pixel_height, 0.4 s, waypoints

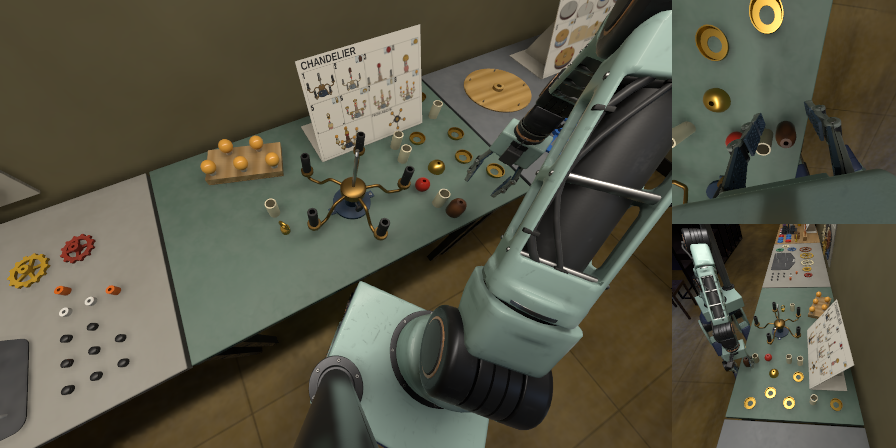R 427 587 419, 0 100 0, 75 0 -66, 72. Base. Camera 683, 0 90 44, 100 0 0

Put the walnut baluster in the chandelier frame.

R476187099500541499500
